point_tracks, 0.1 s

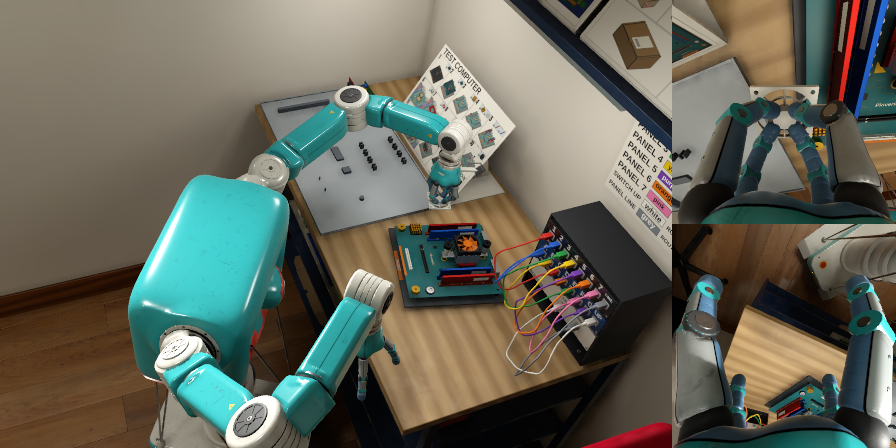R 44 264 1236, -5 68 73, -5 -73 68, 126, tips 0 -73 123, 72 0 123, 0 72 123, -72 0 123. L 284 -73 1742, -6 67 74, 71 55 -45, 15, tips 0 15 122, 14 0 123, 0 -14 123, -15 0 123. Base. Camera 1326, 5 -68 -73
0: (363.2, 324.5, 1.148)
1: (360.6, 393.9, 1.186)
2: (355.2, 327.6, 1.285)
3: (0.000, -0.073, 0.123)
4: (0.072, 0.000, 0.123)
5: (0.000, 0.072, 0.123)
6: (-0.072, 0.000, 0.123)
10: (447.1, 163.7, 1.653)
11: (444.0, 199.8, 1.734)
12: (433.8, 192.9, 1.749)
13: (0.000, 0.015, 0.122)
14: (0.014, 0.000, 0.123)
15: (0.000, -0.014, 0.123)
16: (-0.015, 0.000, 0.123)
base: (0.000, 0.000, 0.000)

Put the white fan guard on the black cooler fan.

10: (457.8, 174.3, 1.614)
11: (452.3, 209.3, 1.697)
12: (446.0, 205.3, 1.706)
13: (0.000, 0.001, 0.114)
14: (-0.008, 0.000, 0.109)
15: (0.000, 0.008, 0.109)
16: (0.008, 0.000, 0.109)
